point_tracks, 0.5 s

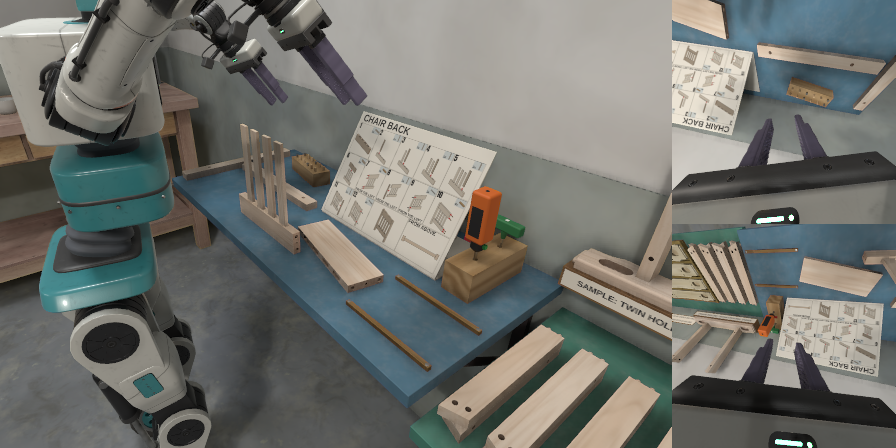R 26 -222 732, 61 62 49, -41 -27 87, 41. L -165 -351 1184, 54 57 61, -71 -7 70, 41. Base. Camera 563, 1 -87 -49
0: (305.0, 36.4, 0.674)
1: (358.1, 94.6, 0.706)
2: (342.5, 94.3, 0.759)
10: (247.1, 62.7, 1.110)
11: (269.3, 98.8, 1.205)
12: (282.7, 95.8, 1.163)
base: (0.000, 0.000, 0.000)

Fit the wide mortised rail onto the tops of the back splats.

0: (304.2, 36.2, 0.673)
1: (357.6, 94.4, 0.705)
2: (342.0, 94.1, 0.758)
10: (246.6, 62.5, 1.109)
11: (268.9, 98.6, 1.204)
12: (282.3, 95.7, 1.161)
base: (0.047, 0.000, 0.019)
